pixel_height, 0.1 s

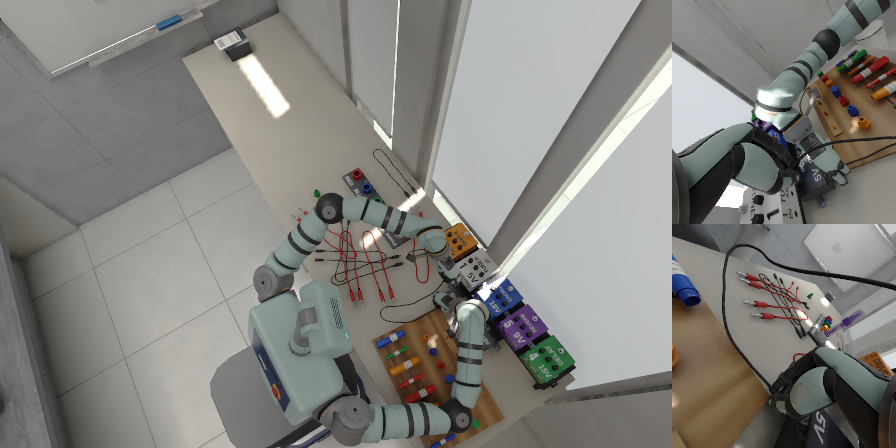R 229 1478 372, 0 100 0, -59 0 81, 5, tips 13 30 105, 17 47 105, 3 48 105. L 231 1313 419, 0 100 0, -71 0 70, 6, tips 13 -30 104, 17 -48 105, 4 -49 105. Base. Camera 1509, -8 90 42, 100 8 0

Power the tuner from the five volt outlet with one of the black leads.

R440305031500494500495t502520492i500488495m501493497 L444277196500500500494t500489496i500506498m500504498 B500500500
